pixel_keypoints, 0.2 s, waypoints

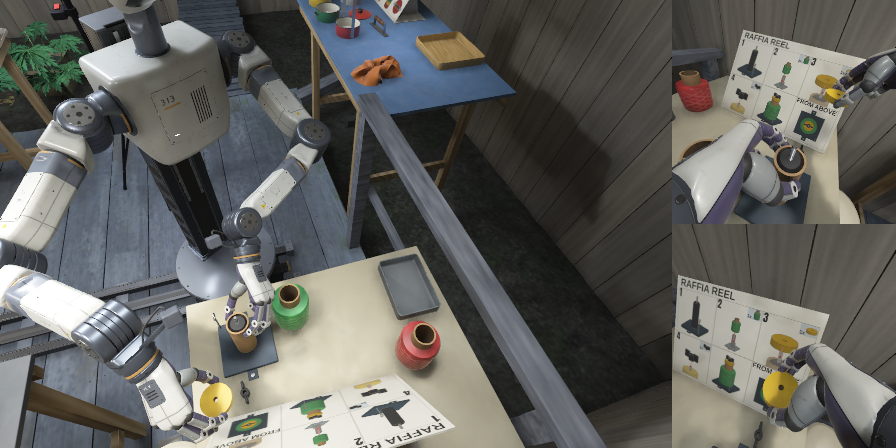R -216 315 638, 44 41 80, 31 77 -56, 49, tips 15 13 125, 24 77 126, 6 78 125, -10 43 56, -22 42 51. L -214 222 796, -43 88 19, -83 -47 31, 44, tips 15 -17 124, 24 -76 125, 7 -76 125, -10 -40 62, -21 -40 56. Camera 906, 4 -60 -80

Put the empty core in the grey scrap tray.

R323760500377738493380785506t502518498i499491499m500491498r500500500l500500500 L425578500395637497412656503t501484497i499509498m500509498r500500497l500500498
